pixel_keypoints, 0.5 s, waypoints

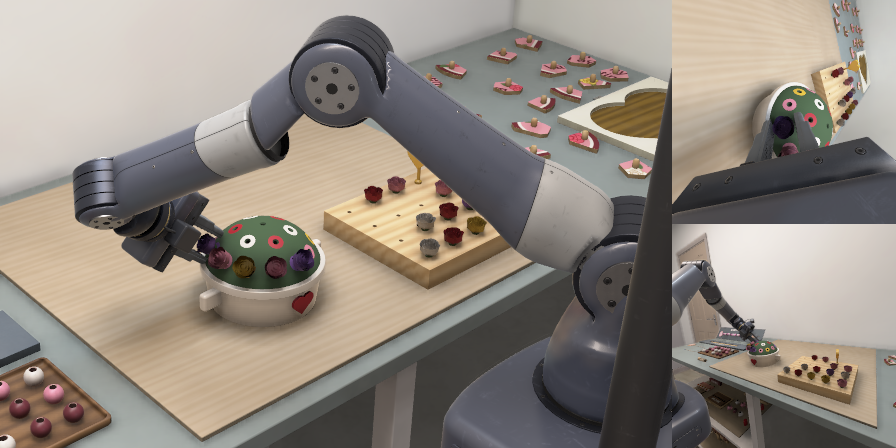R -176 25 1503, 43 27 86, 54 -84 -1, 31. Base. Camera 881, 3 -87 -50

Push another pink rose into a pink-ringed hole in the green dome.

R303441490340511491367459490 B500500500
